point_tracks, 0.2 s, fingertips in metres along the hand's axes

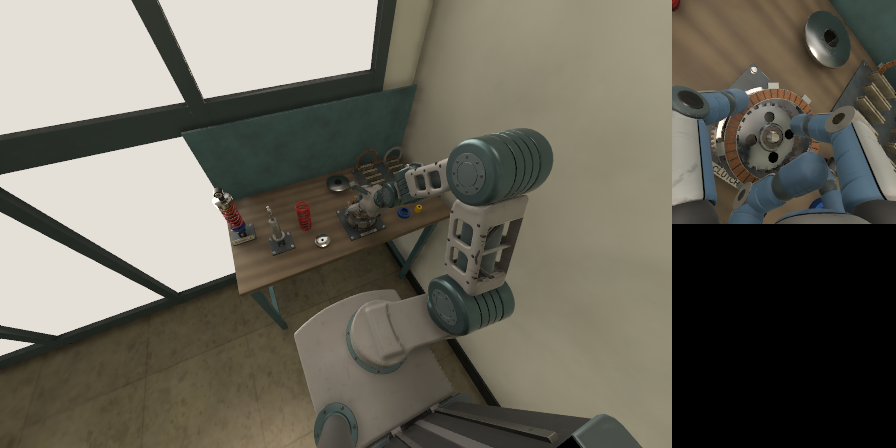R 106 -75 858, -24 3 97, 92 -32 24, 94, tips 0 -58 157, 22 0 158, 0 55 159, 24 0 98. Base. Camera 749, 0 -59 -81
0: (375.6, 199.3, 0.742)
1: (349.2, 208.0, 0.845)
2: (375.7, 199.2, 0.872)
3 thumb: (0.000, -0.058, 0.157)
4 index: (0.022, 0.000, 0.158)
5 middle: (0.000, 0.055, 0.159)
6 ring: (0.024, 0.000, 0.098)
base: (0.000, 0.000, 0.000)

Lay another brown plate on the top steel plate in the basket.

0: (375.5, 199.7, 0.744)
1: (351.0, 207.9, 0.849)
2: (374.0, 200.2, 0.872)
3 thumb: (0.000, -0.046, 0.156)
5 middle: (0.000, 0.038, 0.156)
6 ring: (0.023, 0.000, 0.099)
